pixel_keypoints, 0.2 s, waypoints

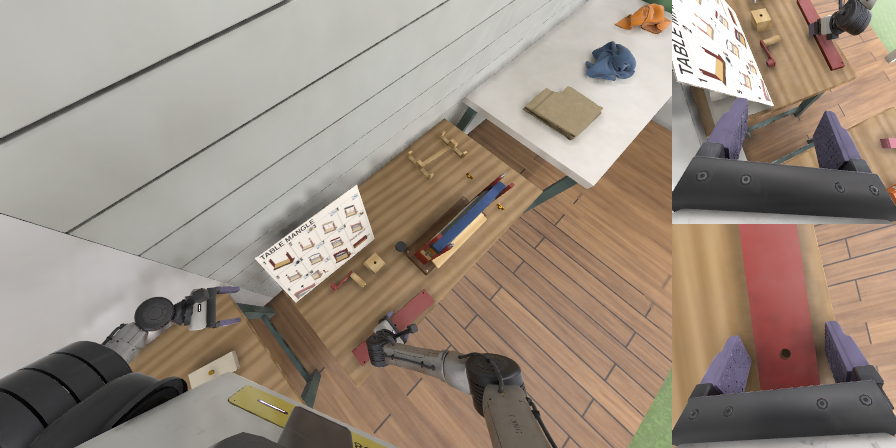R 226 381 901, 52 -8 85, 60 74 -29, 79. L -279 222 657, 81 7 59, 17 92 -35, 70. Base. Camera 1003, 0 -36 -93

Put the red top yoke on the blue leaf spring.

R548673499554640493564660507 B500500500
